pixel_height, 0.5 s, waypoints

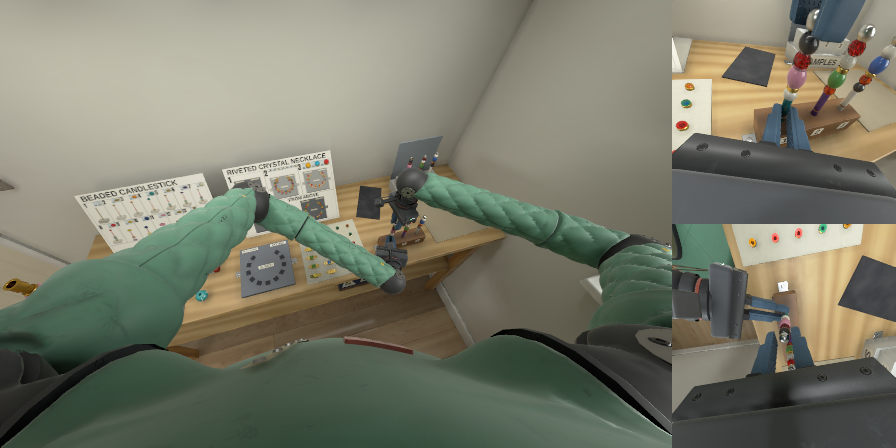R 215 673 456, 0 100 0, -33 0 94, 21. L 213 776 450, 16 33 93, 98 0 -17, 10. Base. Camera 846, 0 83 56, 100 0 0

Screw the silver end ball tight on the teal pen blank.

R395223173500379500500 L389239071500500499490 B500501500
